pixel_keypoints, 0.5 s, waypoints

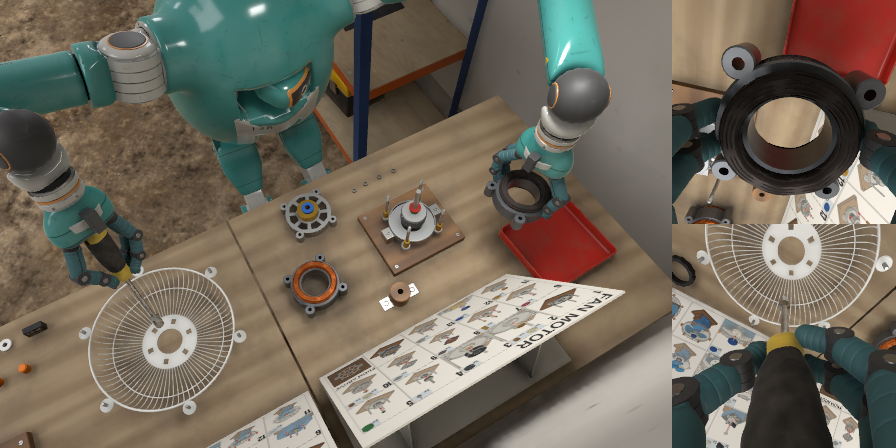R -319 69 731, 19 71 68, 50 -67 55, 15, tips 0 -17 145, 12 15 146, -12 16 146. L 324 -58 858, 2 47 88, 63 68 -38, 82, tips 0 54 146, 12 -46 146, -12 -44 145. Base. Camera 930, -3 -47 -88

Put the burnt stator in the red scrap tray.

R239480500279575505289560494t500521490i500484493m500482492 L781411514770494515729446509t500458493i500534493m500532492 B500500500
